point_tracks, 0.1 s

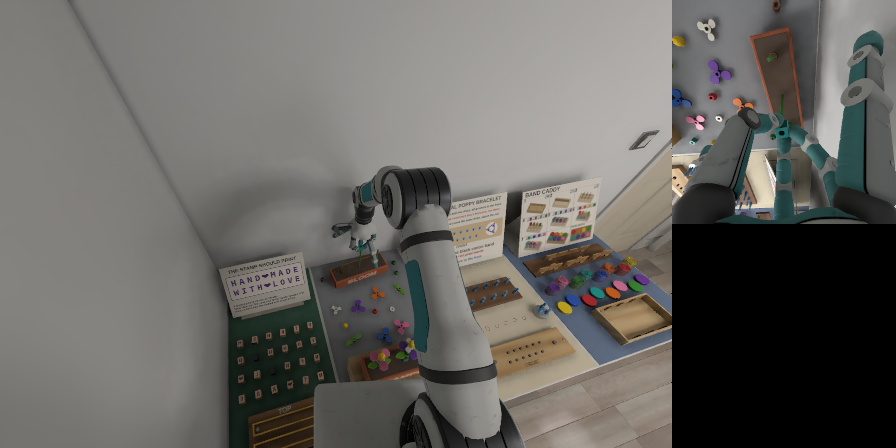R 94 85 1059, 0 69 73, 69 -53 50, 14, tips 0 -15 146, 104 -34 137, 8 12 146, -9 12 147, -98 -32 140. Base. Camera 1009, 0 -69 -73
0: (361.7, 223.8, 0.971)
1: (356.6, 247.7, 1.050)
2: (362.2, 242.7, 1.067)
3: (0.000, -0.015, 0.146)
4: (0.104, -0.034, 0.137)
5: (0.008, 0.012, 0.146)
6: (-0.009, 0.012, 0.147)
7: (-0.098, -0.032, 0.140)
base: (0.000, 0.000, 0.000)

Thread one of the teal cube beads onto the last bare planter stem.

0: (361.4, 226.2, 0.980)
1: (357.5, 248.6, 1.062)
2: (360.9, 245.7, 1.072)
3: (0.000, -0.012, 0.145)
4: (0.105, -0.034, 0.136)
5: (0.007, 0.011, 0.146)
6: (-0.007, 0.008, 0.145)
7: (-0.097, -0.032, 0.141)
